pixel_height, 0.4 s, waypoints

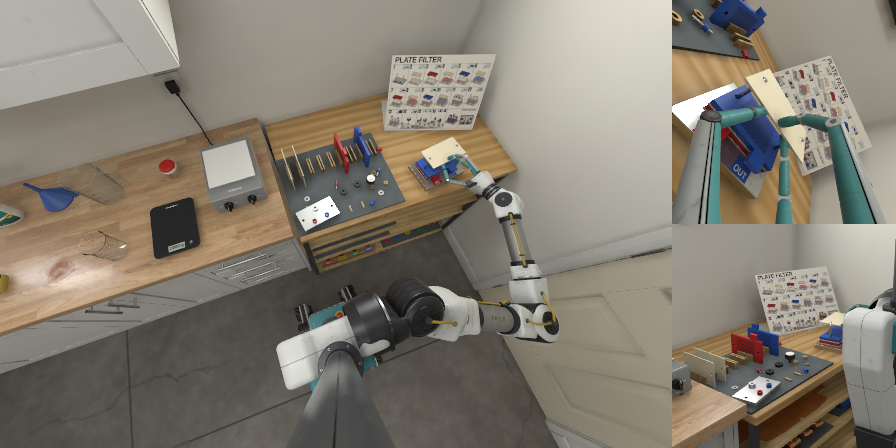R 445 847 612, -45 25 86, 71 -49 52, 29, tips 0 -30 200, -4 -2 190, -25 15 199. Base. Camera 973, -1 93 36, 100 1 0

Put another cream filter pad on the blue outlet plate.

R447158114497500499508t500504499i481489488m514506498 B500500500
